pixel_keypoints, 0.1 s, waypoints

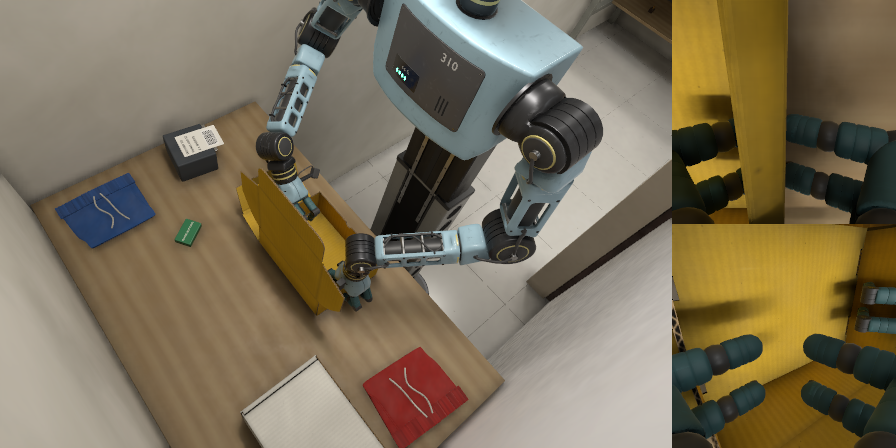R -86 1 1208, 26 83 49, 57 28 -77, 23, tips 19 -20 109, 19 19 109, -19 19 109, -19 -21 109. L 31 177 1197, -10 52 85, 61 71 -35, 4, tips 19 5 104, 19 -15 106, -19 -15 106, -19 5 104. Base. Camera 1129, 12 -50 -86

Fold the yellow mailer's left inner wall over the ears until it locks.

R450440504463498500469503505t500501500i500500500m500500500r500497502 L517571500512605502508597499t500495498i500511492m500511491r500491494 B500500500
